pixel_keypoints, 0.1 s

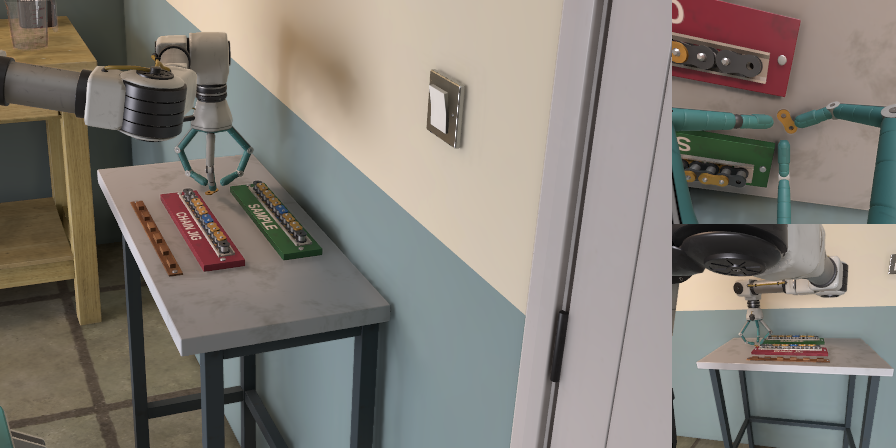R -244 -55 2004, -3 91 41, -5 -41 91, 29, tips 0 -21 168, 18 10 168, -18 11 168. Base. Camera 756, 3 -91 -40

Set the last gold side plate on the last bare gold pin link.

R376380502377473500379457503i500500500m500500501 B500500500
